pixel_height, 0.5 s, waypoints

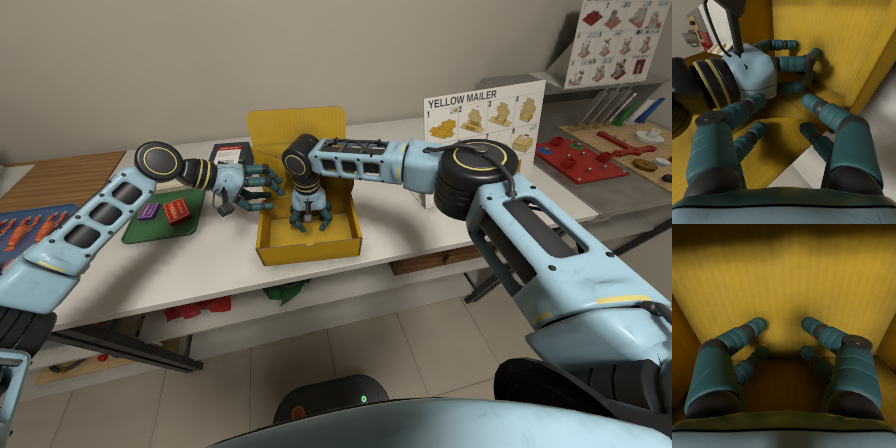R -67 485 407, 0 100 3, -100 0 -8, 35, tips 18 -26 131, 19 26 131, -19 26 131, -19 -26 131. L -155 373 407, 72 62 32, -63 77 -7, 36, tips 18 26 131, 19 -26 131, -19 -28 131, -19 27 131. Base. Head -10 50. Camera 503, 0 77 64, 100 0 0

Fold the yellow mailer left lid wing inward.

R312224006501500500504t500499501i500503501m500500500r500500500 L246215134493505521499t500500500i500500500m500502500r500499500 B500500500
